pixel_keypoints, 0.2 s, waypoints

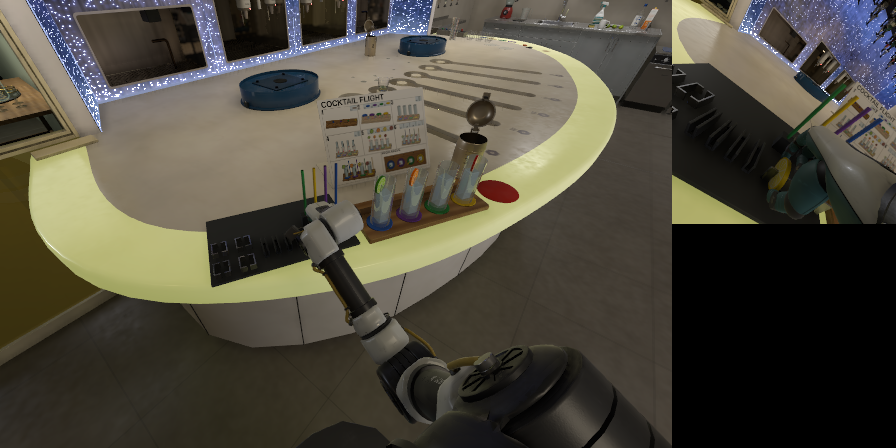R -58 23 792, -10 55 83, -36 -80 49, 29, tips 15 16 124, 15 76 125, 7 43 66, -10 40 59, -21 41 53. Base. Head -35 41. Camera 595, 0 -74 -67

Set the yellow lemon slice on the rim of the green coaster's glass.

R479464485480512491476498482t501512498i501488498m500500498r500501498l500500499 B500500500 E501500
